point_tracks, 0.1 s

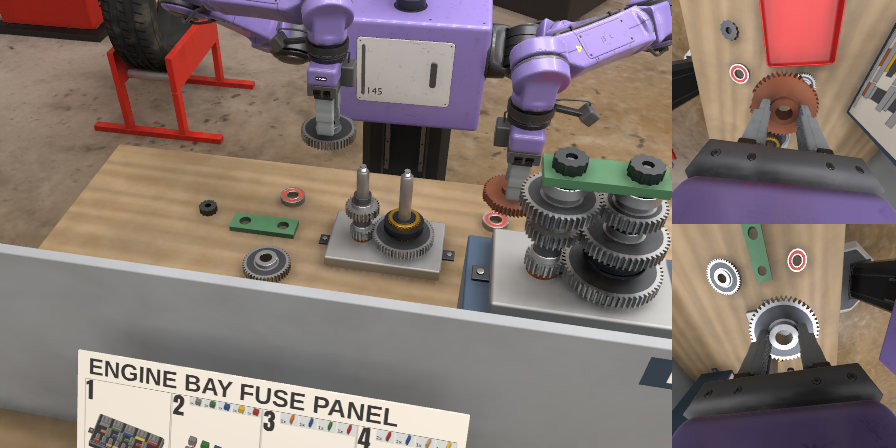R -13 -180 1158, 0 75 66, 20 -65 73, 39. L 291 -65 1086, 1 75 66, -20 65 -73, 38. Base. Camera 1662, -1 -75 -66
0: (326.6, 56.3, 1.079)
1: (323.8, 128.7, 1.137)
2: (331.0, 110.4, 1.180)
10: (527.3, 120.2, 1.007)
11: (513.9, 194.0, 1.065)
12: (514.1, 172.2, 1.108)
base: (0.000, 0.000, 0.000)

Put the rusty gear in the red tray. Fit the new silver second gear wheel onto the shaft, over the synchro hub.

0: (363.0, 63.4, 1.049)
1: (359.2, 136.0, 1.110)
2: (364.2, 120.2, 1.146)
10: (561.0, 148.7, 1.027)
11: (545.8, 212.1, 1.099)
12: (545.5, 204.3, 1.114)
